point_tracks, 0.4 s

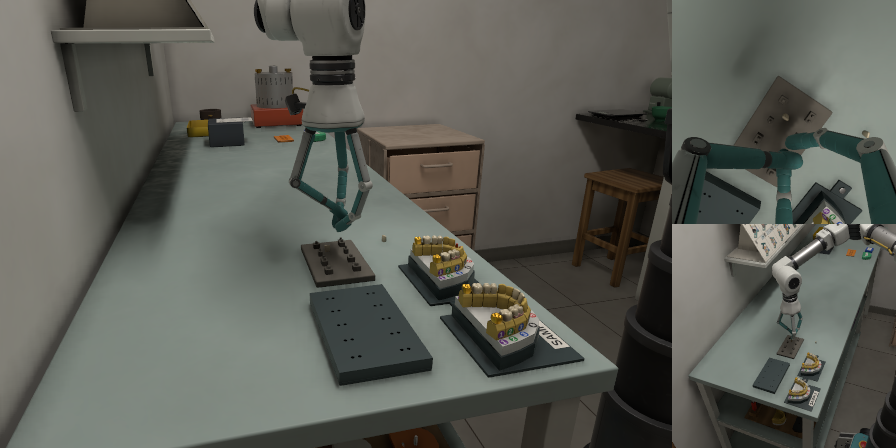R -1 3 703, 2 93 35, 96 -12 26, 7, tips 0 13 177, 7 4 194, -7 4 194. Base. Camera 311, -1 -93 -36
0: (332.8, 144.1, 0.661)
1: (325.5, 226.0, 0.700)
2: (343.1, 223.8, 0.707)
3: (0.000, 0.013, 0.177)
4: (0.007, 0.004, 0.194)
5: (-0.007, 0.004, 0.194)
base: (0.000, 0.000, 0.000)

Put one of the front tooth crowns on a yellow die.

0: (322.3, 148.8, 0.676)
1: (308.9, 229.1, 0.713)
2: (337.9, 226.0, 0.725)
3: (0.000, 0.029, 0.170)
4: (0.013, 0.007, 0.198)
5: (-0.012, 0.007, 0.198)
